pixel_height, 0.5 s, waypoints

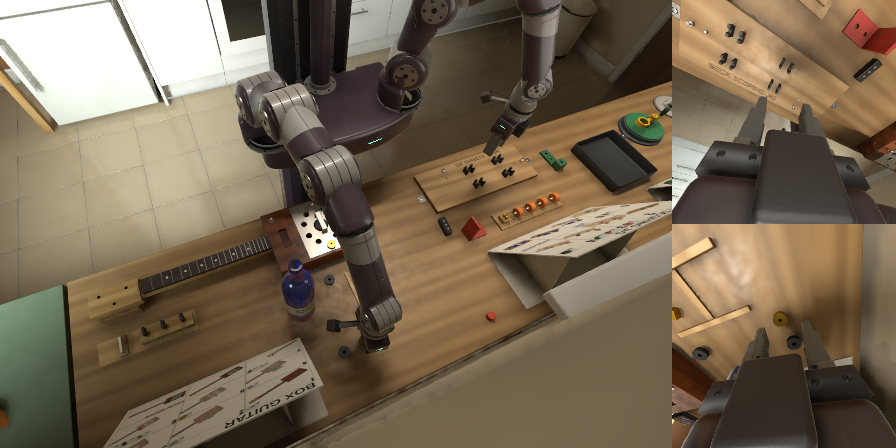R 118 883 193, 0 100 -1, 24 -1 -97, 48. L 503 759 720, -1 100 1, -72 0 -69, 48. Base. Camera 948, 4 86 50, 100 -5 0

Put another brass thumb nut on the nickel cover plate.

R363339019500500499500 L493145189 B500500500
